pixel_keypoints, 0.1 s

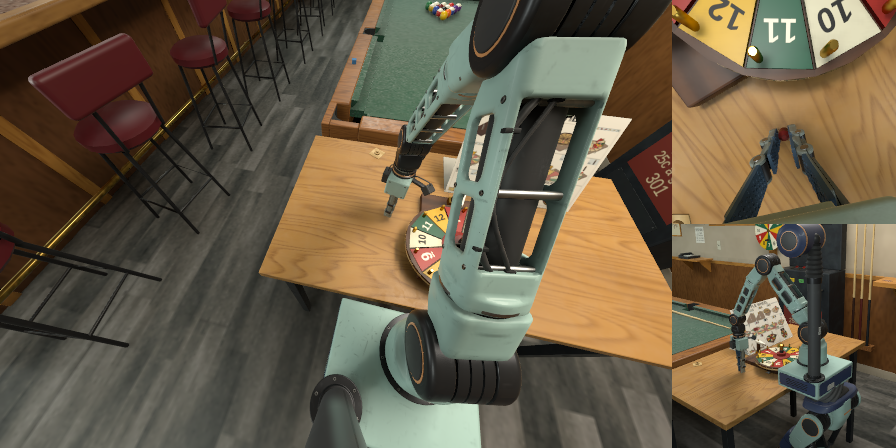R 184 -51 762, 0 52 86, -44 77 -46, 17. Base. Camera 660, 0 -52 -86

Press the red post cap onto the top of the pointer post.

R569428452560461456558470462 B500500500
